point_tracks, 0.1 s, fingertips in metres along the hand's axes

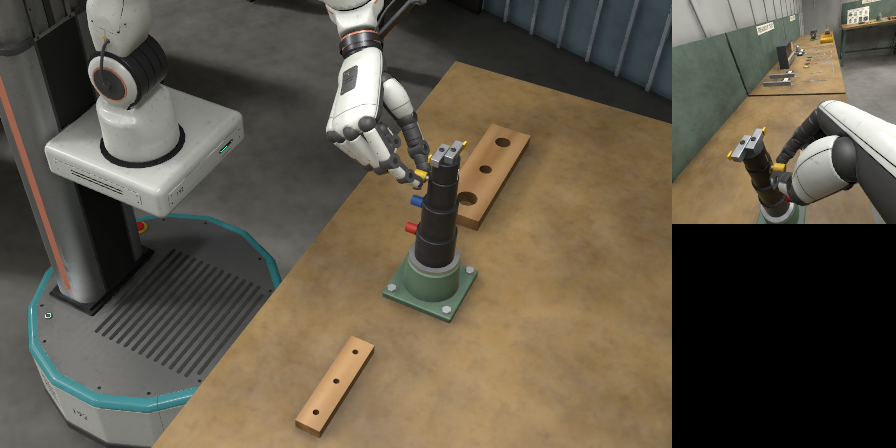R 120 -77 1239, 59 77 25, -52 60 -61, 1, tips 21 52 176, 23 84 178, 9 64 89, -15 61 79, -31 59 72. Base. Camera 1043, 0 -71 -70
0: (369.1, 105.1, 1.209)
1: (419.9, 166.4, 1.245)
2: (413.4, 174.4, 1.233)
3 thumb: (0.021, 0.052, 0.176)
4 index: (0.023, 0.084, 0.178)
5 middle: (0.009, 0.064, 0.089)
6 ring: (-0.015, 0.061, 0.079)
7 little: (-0.031, 0.059, 0.072)
base: (0.000, 0.000, 0.000)

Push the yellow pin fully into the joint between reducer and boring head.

0: (372.5, 106.4, 1.207)
1: (423.4, 167.9, 1.243)
2: (417.2, 175.5, 1.231)
3 thumb: (0.023, 0.063, 0.172)
4 index: (0.024, 0.072, 0.173)
7 little: (-0.030, 0.059, 0.073)
